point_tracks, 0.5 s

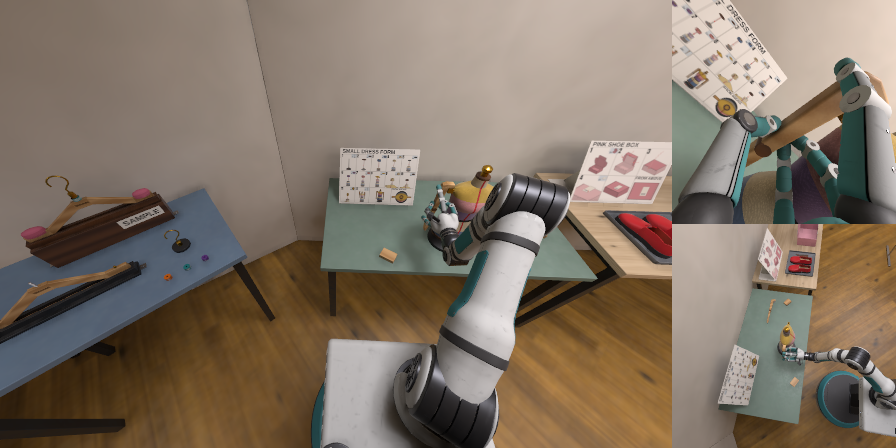R 426 -84 941, 3 -77 64, 100 4 1, 16, tips 0 -19 146, 89 -29 145, 8 12 146, -8 11 145, -89 -29 145. Base. Camera 897, 0 -66 -76
0: (444.6, 225.3, 0.865)
1: (432.2, 202.9, 0.941)
2: (440.8, 203.3, 0.941)
3: (0.000, -0.019, 0.146)
4: (0.089, -0.029, 0.145)
5: (0.008, 0.012, 0.146)
6: (-0.008, 0.011, 0.145)
7: (-0.089, -0.029, 0.145)
base: (0.000, 0.000, 0.000)

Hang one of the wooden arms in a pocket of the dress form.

0: (444.0, 226.5, 0.870)
1: (433.5, 204.2, 0.946)
2: (438.5, 204.4, 0.946)
3: (0.000, -0.009, 0.142)
4: (0.089, -0.028, 0.145)
5: (0.009, 0.006, 0.144)
6: (-0.008, 0.005, 0.143)
